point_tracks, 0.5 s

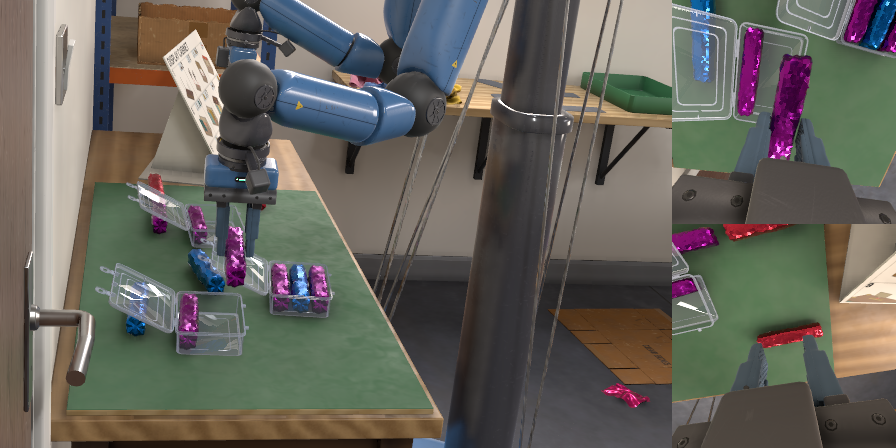R -200 -228 2012, -16 94 31, -18 -33 93, 38. L -138 29 1408, -11 90 41, 99 5 15, 28. Base. Camera 639, 10 -94 -32
0: (241.2, 45.9, 1.975)
1: (234.3, 110.0, 1.985)
2: (231.7, 103.3, 2.039)
10: (241.0, 162.5, 1.358)
11: (252.0, 244.7, 1.411)
12: (216.9, 243.0, 1.404)
base: (0.000, 0.000, 0.000)

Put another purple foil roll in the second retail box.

0: (239.6, 69.1, 1.993)
1: (232.7, 132.6, 2.002)
2: (230.2, 125.4, 2.056)
10: (238.8, 193.7, 1.375)
11: (248.8, 273.8, 1.428)
12: (216.1, 272.4, 1.421)
base: (0.000, -0.001, -0.001)
